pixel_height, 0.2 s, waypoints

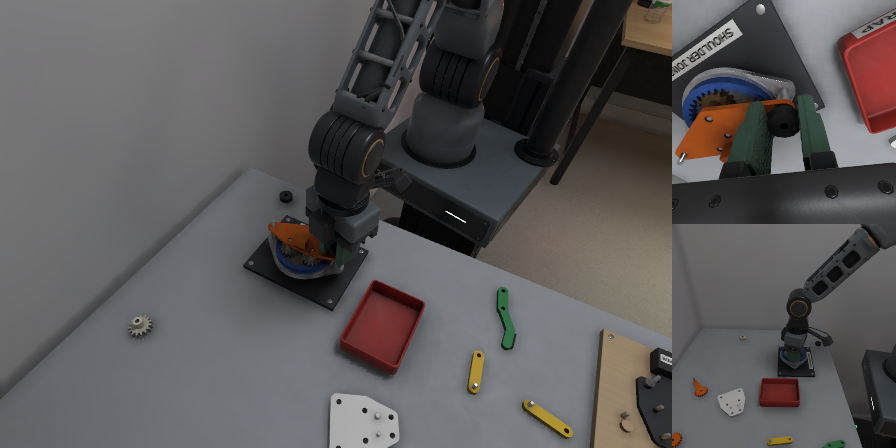R 28 486 397, 0 100 0, 69 0 -73, 25. Base. Camera 566, 4 74 67, 100 -5 0

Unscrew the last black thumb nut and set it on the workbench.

R338246083500500500515 B500500500
